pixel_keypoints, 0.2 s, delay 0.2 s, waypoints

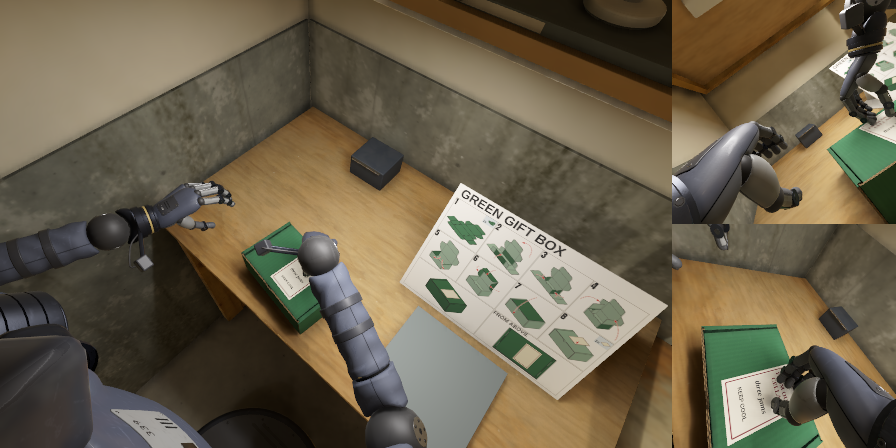R -66 97 858, -15 63 76, 7 -76 64, 21, tips 15 29 125, 21 64 125, 4 65 125, -13 65 122, -28 67 109. L -269 -24 847, 51 13 85, -64 71 28, 59, tips 15 -10 124, 21 -84 126, 4 -84 125, -12 -84 122, -27 -87 109. Base. Camera 1714, 3 -56 -83

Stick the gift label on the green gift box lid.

R476518510470576507472551512t500500500i500501500m500501500r500500500l500500500 L340463505374497505395457504t500501500i500500500m500500500r500499500l500500500 B500500500
